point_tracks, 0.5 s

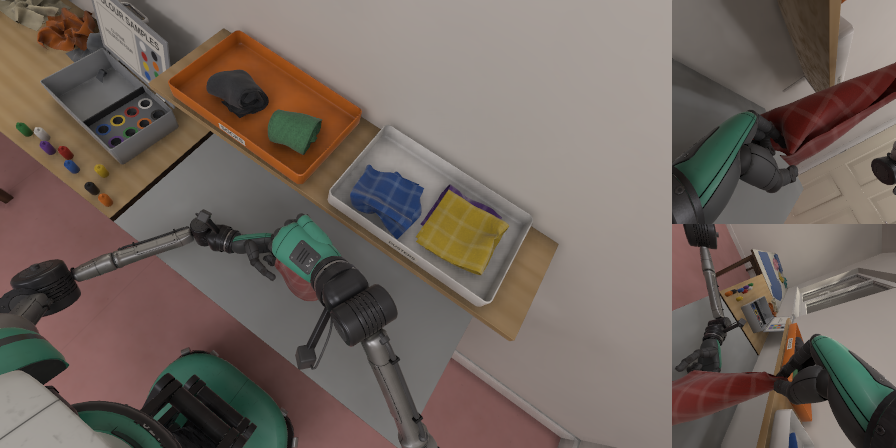R -64 27 615, -2 -18 98, -82 -56 -12, 0, tips 14 39 125, 17 53 126, 6 45 63, -10 43 56, -22 42 51. L -131 107 836, 56 75 -36, -83 47 -31, 16, tips 15 -25 124, 15 -69 125, 6 -44 74, -10 -40 66, -21 -39 60. Base. Camera 978, 11 -39 -91
0: (290.1, 258.5, 0.497)
1: (302.1, 242.0, 0.616)
2: (292.4, 235.5, 0.614)
3: (0.014, 0.039, 0.125)
4: (0.017, 0.053, 0.126)
5: (0.006, 0.045, 0.063)
6: (-0.010, 0.043, 0.056)
7: (-0.022, 0.042, 0.051)
10: (253.8, 230.3, 0.879)
11: (271.8, 273.2, 0.830)
12: (285.4, 265.2, 0.841)
13: (0.015, -0.025, 0.124)
14: (0.015, -0.069, 0.125)
15: (0.006, -0.044, 0.074)
16: (-0.010, -0.040, 0.066)
17: (-0.021, -0.039, 0.060)
base: (0.000, 0.000, 0.000)

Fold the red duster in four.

0: (290.0, 258.4, 0.497)
1: (302.0, 242.0, 0.616)
2: (292.3, 235.5, 0.614)
3: (0.019, 0.070, 0.111)
4: (0.023, 0.022, 0.110)
6: (-0.011, 0.042, 0.056)
10: (253.0, 230.0, 0.879)
11: (272.0, 272.2, 0.831)
12: (283.4, 265.5, 0.840)
13: (0.015, -0.030, 0.124)
14: (0.015, -0.065, 0.125)
16: (-0.010, -0.041, 0.066)
17: (-0.021, -0.039, 0.059)
